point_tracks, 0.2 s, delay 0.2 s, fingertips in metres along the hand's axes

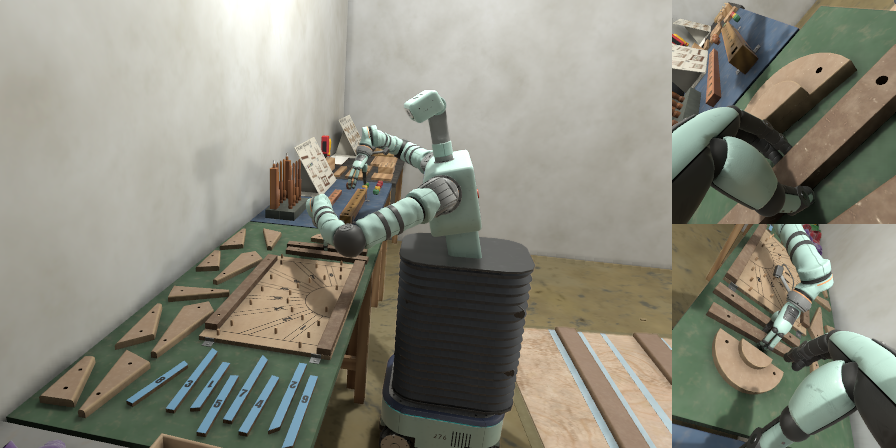R 89 -157 1849, -3 95 32, -54 25 -81, 81, tips 13 -10 103, 18 89 104, 3 90 105. L -32 81 1709, -4 95 32, -18 31 -93, 31, tips 12 -17 105, 17 -61 105, 3 -61 105. Base. Camera 638, 4 -95 -32
0: (359.3, 152.5, 1.811)
1: (364.0, 180.6, 1.889)
2: (351.3, 185.3, 1.808)
3 thumb: (0.013, -0.010, 0.103)
4 index: (0.018, 0.089, 0.104)
5 middle: (0.003, 0.090, 0.105)
10: (327.2, 213.9, 1.670)
11: (324.8, 248.0, 1.685)
12: (327.6, 243.0, 1.733)
13 thumb: (0.012, -0.017, 0.105)
14 index: (0.017, -0.061, 0.105)
15 middle: (0.003, -0.061, 0.105)
base: (0.000, 0.000, 0.000)

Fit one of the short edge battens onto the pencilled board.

0: (359.3, 152.5, 1.810)
1: (364.0, 180.6, 1.889)
2: (351.3, 185.3, 1.808)
10: (327.2, 212.8, 1.668)
11: (325.3, 246.0, 1.692)
12: (327.1, 242.7, 1.723)
13 thumb: (0.014, -0.036, 0.099)
14 index: (0.018, -0.049, 0.102)
15 middle: (0.003, -0.055, 0.103)
